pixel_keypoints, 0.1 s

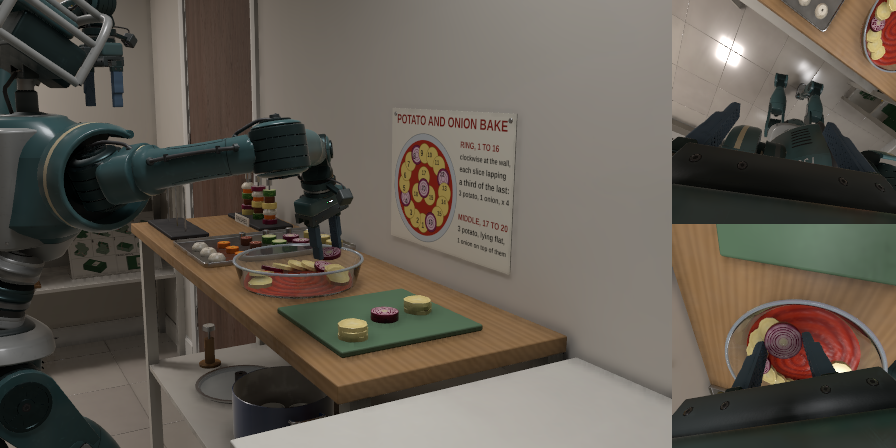R -18 49 1459, 12 91 39, -64 37 -68, 47. L -503 -266 1543, 0 98 19, 71 13 -69, 110. Base. Camera 420, 0 -98 -19

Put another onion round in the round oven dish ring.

R483453502500525501481543503 L265231500 B500500500
